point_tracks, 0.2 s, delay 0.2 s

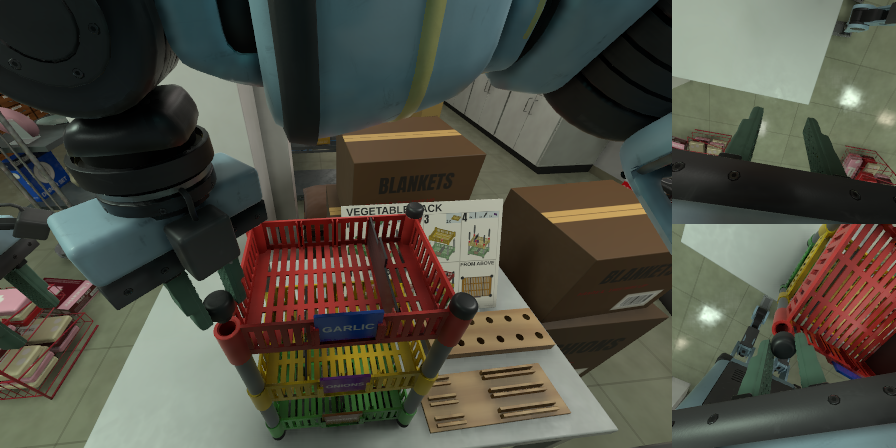R -109 71 246, 0 77 64, 64 -49 60, 25. L -384 118 334, 0 78 63, 9 63 -77, 45. Base. Head -7 40. Camera 659, 0 -77 -64
0: (163.4, 188.6, 0.170)
1: (193.2, 317.0, 0.233)
2: (237.2, 284.6, 0.260)
10: (-63.0, 248.9, 0.259)
11: (4.4, 343.3, 0.309)
12: (46.3, 295.9, 0.360)
base: (0.000, 0.000, 0.000)
head: (-0.127, 0.697)

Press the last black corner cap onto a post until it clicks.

0: (164.3, 197.7, 0.174)
1: (205.4, 311.7, 0.245)
2: (224.8, 297.2, 0.257)
10: (-61.9, 248.4, 0.259)
11: (5.3, 342.9, 0.309)
12: (47.1, 295.6, 0.360)
